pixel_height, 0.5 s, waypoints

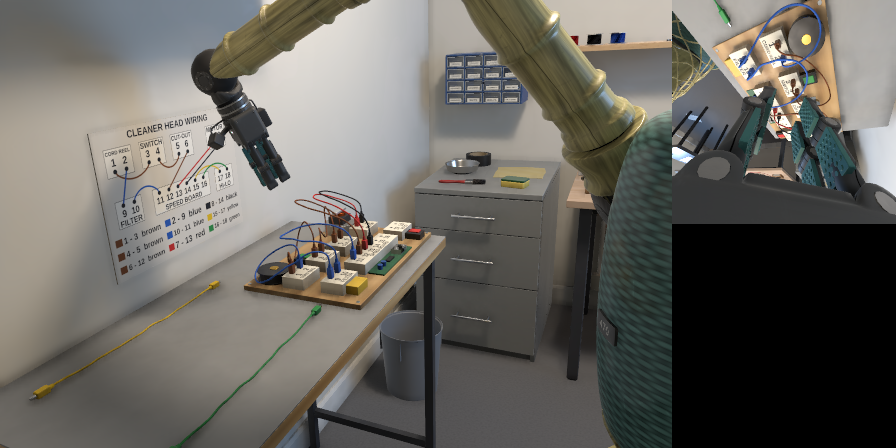R -147 249 1118, 37 91 17, -43 0 90, 30. Camera 499, -2 31 95, 100 6 0

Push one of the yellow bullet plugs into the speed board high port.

R213215186502454496500
